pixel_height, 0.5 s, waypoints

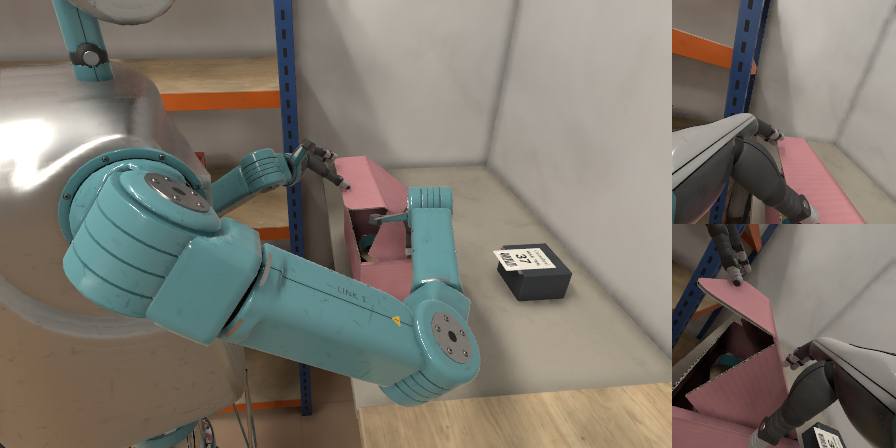R 159 485 769, 2 94 35, 21 -35 92, 96, tips 15 -13 123, 21 99 126, 4 106 125. L 3 405 889, 82 50 30, 27 14 -95, 96, tips 15 12 123, 21 -104 125, 4 -107 125. Base. Camera 664, 0 52 85, 100 0 0

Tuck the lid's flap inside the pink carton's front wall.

R410229176501500498499t500500500i501499501m500500500 L343188211502500495500t500500500i500498499m499499500 B500500500
